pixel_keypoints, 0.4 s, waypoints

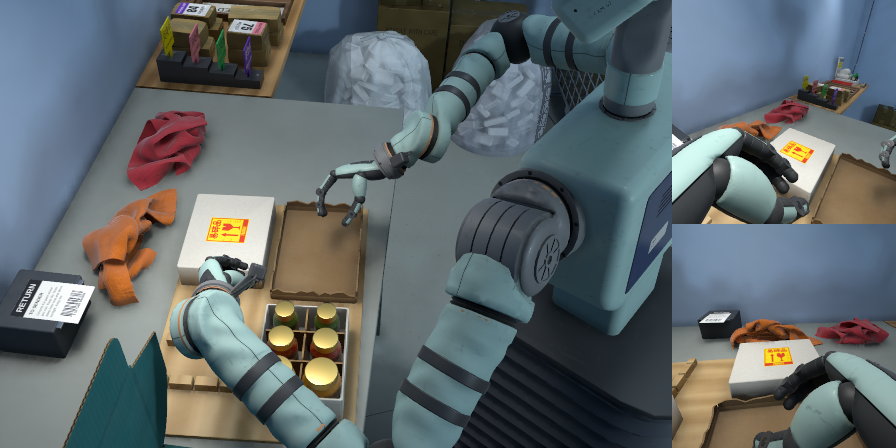R -2 -16 1288, -35 93 9, -86 -36 37, 33, tips 12 16 105, 18 62 105, 3 63 105. L -133 75 1125, 52 4 85, 74 47 -48, 14, tips 13 -26 105, 18 -53 105, 4 -53 106. Base. Camera 1037, -1 -70 -72

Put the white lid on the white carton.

R509379504501487502469468505t500492500i500508500m500508500 L354568511419580509398558513t500508500i500493500m499492500 B500500500
